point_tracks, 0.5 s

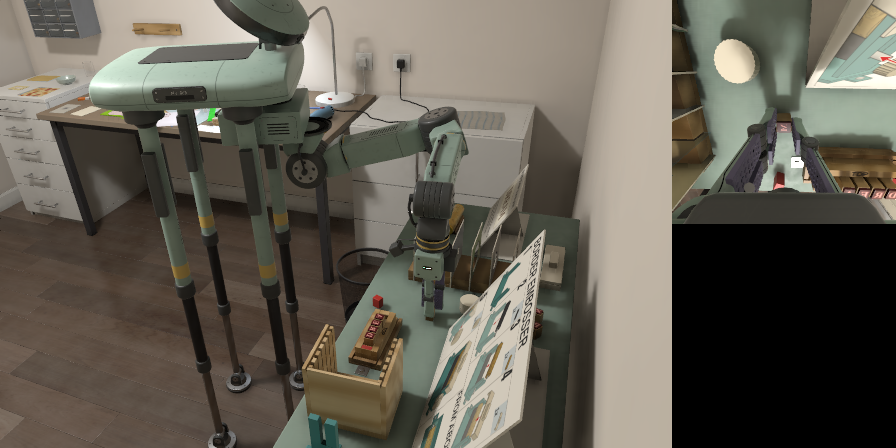R 196 167 1134, 6 86 50, -36 49 -80, 19. Base. Camera 760, -6 -86 -50
0: (431.2, 255.3, 1.073)
1: (431.8, 298.0, 1.149)
2: (427.7, 309.4, 1.118)
base: (0.000, 0.000, 0.000)

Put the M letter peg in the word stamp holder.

0: (431.2, 255.2, 1.073)
1: (431.5, 298.8, 1.147)
2: (428.0, 308.4, 1.121)
